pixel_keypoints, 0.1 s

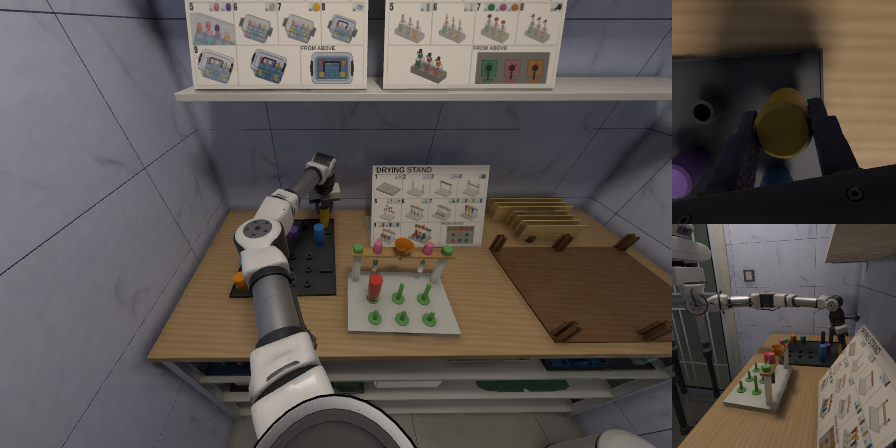R -46 -54 897, -4 58 82, 98 -12 13, 36. Base. Camera 636, 0 -76 -65

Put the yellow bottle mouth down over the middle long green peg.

R490436451484472456496470454
